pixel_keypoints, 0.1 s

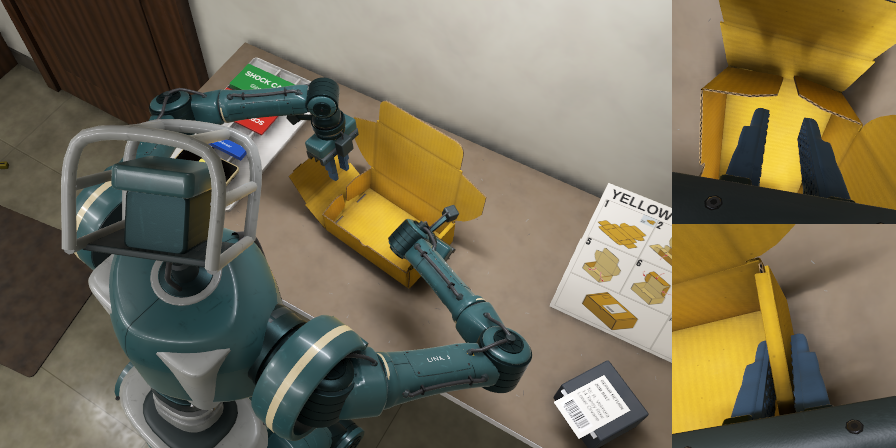R 219 47 1519, 39 8 92, 75 55 -37, 13. L 6 -118 1532, 15 61 78, 66 -65 38, 24. Base. Camera 1366, -4 -54 -84

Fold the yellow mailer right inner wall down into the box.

R584527501594527500605537502 L493359500 B500500500
